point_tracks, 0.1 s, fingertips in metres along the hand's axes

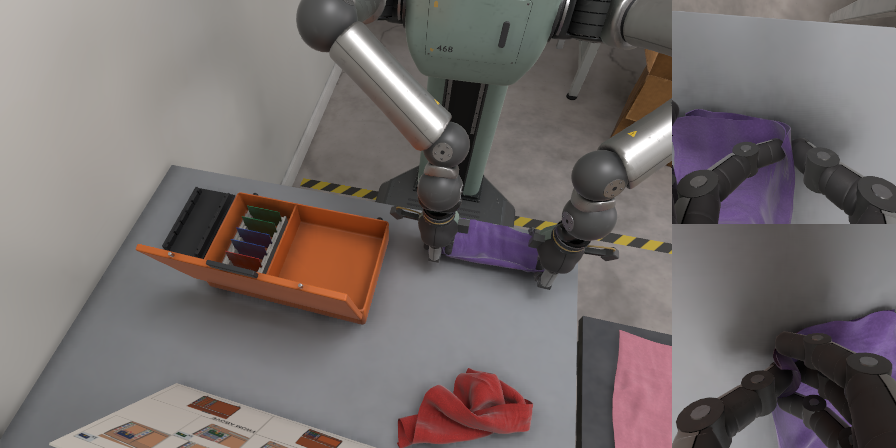R 218 53 984, 17 49 86, 28 -86 43, 0, tips 0 -3 143, 23 4 144, 0 14 147, -23 1 144. L 418 94 936, 7 45 89, -28 86 -42, 0, tips 0 11 143, 23 -78 145, 0 -6 143, -23 -87 142. Base. Camera 896, -9 -55 -83
0: (437.6, 220.0, 0.881)
1: (435.6, 251.6, 0.980)
2: (437.3, 243.4, 0.988)
3 thumb: (0.000, -0.003, 0.143)
4 index: (0.023, 0.004, 0.144)
5 middle: (0.000, 0.014, 0.147)
6 ring: (-0.023, 0.001, 0.144)
10: (561.2, 244.7, 0.829)
11: (538.8, 273.2, 0.931)
12: (539.7, 264.3, 0.940)
13 thumb: (0.000, 0.011, 0.143)
14 index: (0.023, -0.078, 0.145)
15 middle: (0.000, -0.006, 0.143)
16 ring: (-0.023, -0.087, 0.142)
base: (0.000, 0.000, 0.000)

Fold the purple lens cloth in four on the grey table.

0: (436.5, 226.6, 0.874)
1: (434.3, 258.4, 0.972)
2: (436.1, 250.2, 0.981)
3 thumb: (0.000, 0.004, 0.139)
5 middle: (0.000, 0.003, 0.144)
10: (560.7, 251.5, 0.822)
11: (538.2, 280.0, 0.924)
12: (539.1, 271.1, 0.933)
13 thumb: (0.000, 0.003, 0.139)
15 middle: (0.000, 0.006, 0.138)
16 ring: (-0.023, -0.089, 0.140)
